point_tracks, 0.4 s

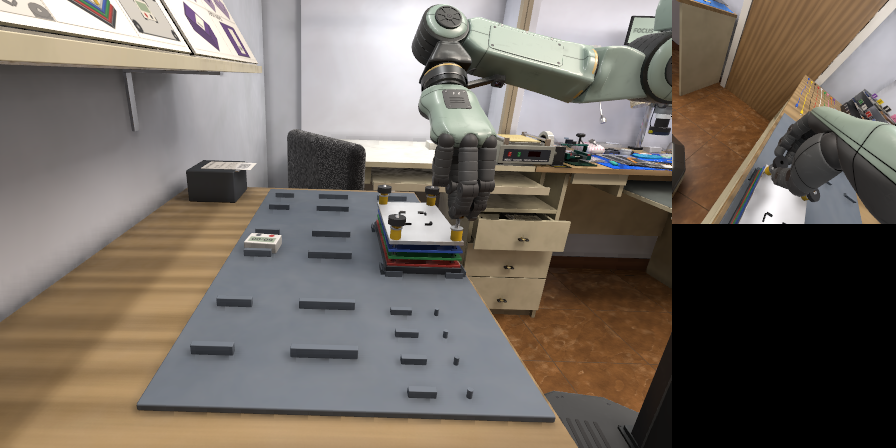R 177 -29 552, -1 94 33, 2 33 -94, 16, tips 19 39 148, 31 75 150, 8 73 150, -13 51 67. Base. Camera 281, 3 -93 -36
0: (469.7, 115.7, 0.512)
1: (454.8, 199.4, 0.569)
2: (463.1, 206.5, 0.535)
3: (0.019, 0.039, 0.148)
4: (0.031, 0.075, 0.150)
5: (0.008, 0.073, 0.150)
6: (-0.013, 0.051, 0.067)
base: (0.000, 0.000, 0.000)

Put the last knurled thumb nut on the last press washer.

0: (469.6, 117.0, 0.512)
1: (456.3, 202.0, 0.561)
2: (461.2, 206.3, 0.541)
3: (0.021, 0.051, 0.145)
4: (0.029, 0.068, 0.148)
5: (0.008, 0.068, 0.148)
6: (-0.013, 0.052, 0.067)
